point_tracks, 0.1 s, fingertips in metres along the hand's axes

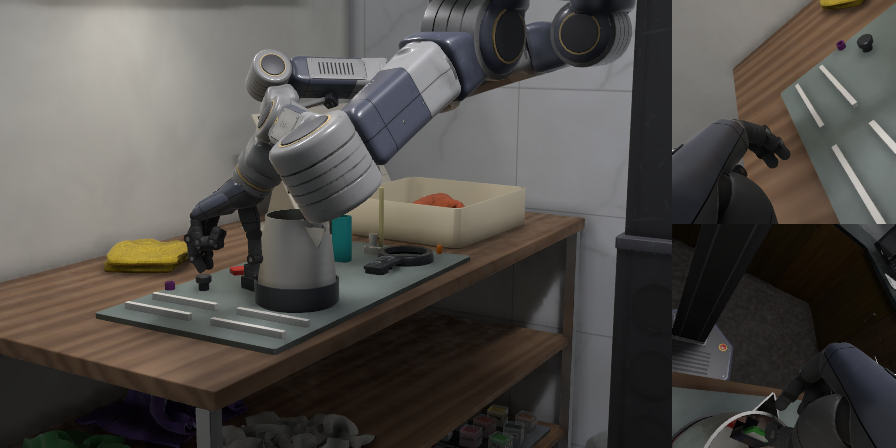R -37 -20 1561, 0 98 20, 53 17 -83, 4, tips 15 33 124, 15 61 126, 7 43 74, -10 40 66, -21 39 59. L -154 60 1409, -1 98 20, 86 11 -50, 69, tips 15 -5 124, 23 -89 125, 6 -89 125, -10 -41 66, -22 -39 60. Base. Camera 456, -1 -98 -20
0: (311.2, 134.7, 1.537)
1: (307.9, 209.0, 1.571)
2: (315.6, 211.4, 1.551)
3 thumb: (0.015, 0.033, 0.124)
4 index: (0.015, 0.061, 0.126)
5 middle: (0.007, 0.043, 0.074)
6 ring: (-0.010, 0.040, 0.066)
7 little: (-0.021, 0.039, 0.059)
10: (226.0, 181.7, 1.385)
11: (252.7, 268.7, 1.387)
12: (202.9, 260.7, 1.431)
13 thumb: (0.015, -0.005, 0.124)
14 index: (0.023, -0.089, 0.125)
15 middle: (0.006, -0.089, 0.125)
16 ring: (-0.010, -0.041, 0.066)
17 little: (-0.022, -0.039, 0.060)
base: (0.000, 0.000, 0.000)

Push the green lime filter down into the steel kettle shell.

0: (311.1, 130.7, 1.536)
1: (307.4, 205.1, 1.571)
2: (316.0, 207.6, 1.549)
3 thumb: (0.015, 0.029, 0.126)
10: (225.9, 181.4, 1.385)
11: (252.5, 268.4, 1.387)
12: (202.7, 260.4, 1.431)
16 ring: (-0.010, -0.041, 0.067)
